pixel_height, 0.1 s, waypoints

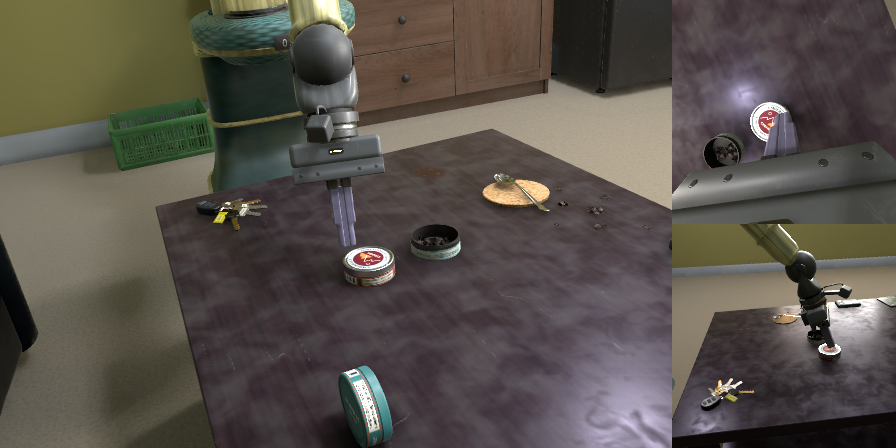R -27 359 700, 3 94 -35, -99 -1 -11, 0. Camera 419, -5 44 90, 99 11 0

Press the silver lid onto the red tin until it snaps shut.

R348236057500500499544
